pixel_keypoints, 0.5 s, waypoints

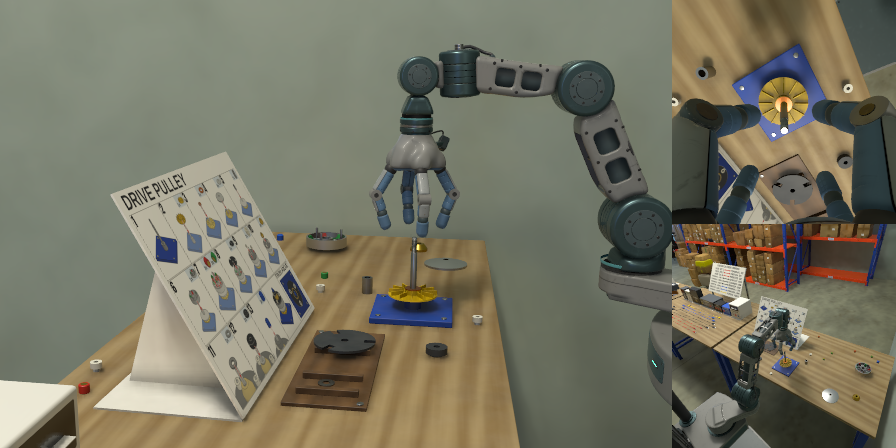R 144 -8 1460, 0 98 20, 12 20 -97, 90, tips 0 -44 158, 50 0 159, 0 65 159, -53 0 159. Base. Camera 473, 1 -98 -21

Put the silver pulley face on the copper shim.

R578396500566479522587507475t500452499i543500499m500528499r459500499
